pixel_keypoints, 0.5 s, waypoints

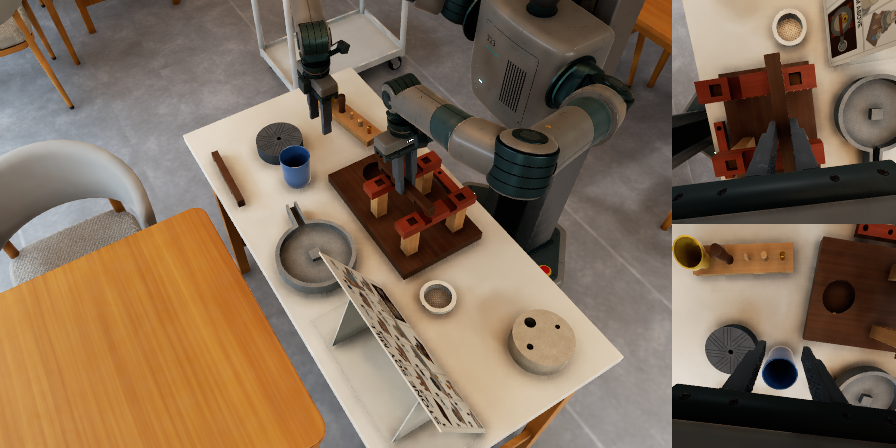R -41 -271 1542, 4 59 81, 50 69 -53, 58. L 165 -92 1391, 11 68 72, -86 42 -27, 19. Base. Camera 1258, -4 -59 -81

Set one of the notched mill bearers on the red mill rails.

R481293500 L567387505564447506571442503 B500500500
